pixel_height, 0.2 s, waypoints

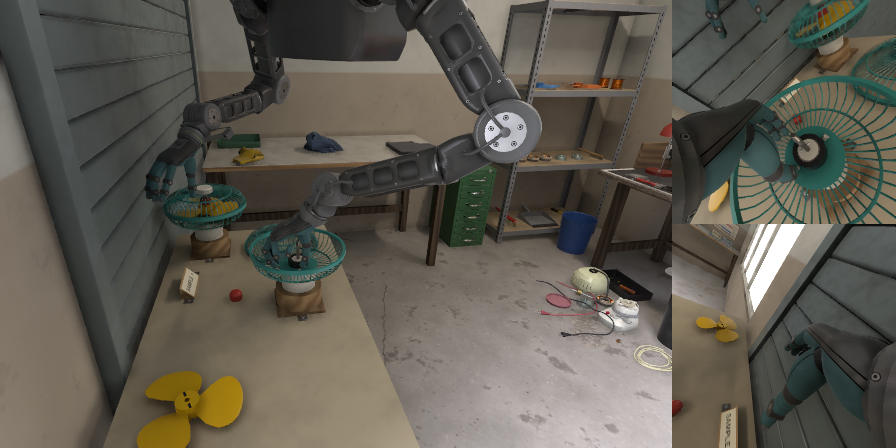R -377 335 886, -8 97 -25, -31 -26 -92, 96, tips 15 -12 123, 21 106 124, 4 106 125, -13 107 122. L -101 472 810, 1 100 1, 100 -1 -9, 50, tips 15 -16 124, 24 -82 126, 6 -82 126, -10 -40 66. Base. Camera 608, 1 42 91, 100 -2 0

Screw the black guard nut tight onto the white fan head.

R176194272500500500500 L297257134499472500502t500503500i500499500m500500500r500500500 B500500500
